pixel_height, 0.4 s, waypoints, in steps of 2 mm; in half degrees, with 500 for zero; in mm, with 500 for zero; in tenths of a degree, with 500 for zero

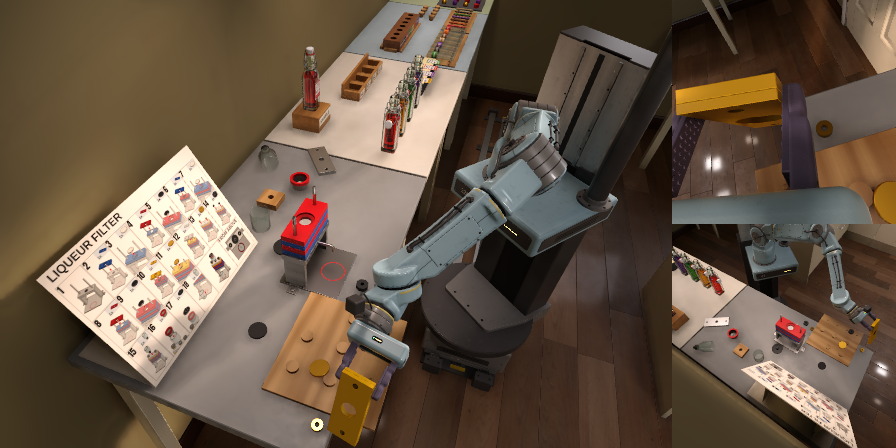R 23 687 364, -50 25 -83, -85 -1 52, 55. Base. Camera 1689, 1 69 72, 100 -1 0

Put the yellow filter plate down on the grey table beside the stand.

R355328506526530464490 B500500500
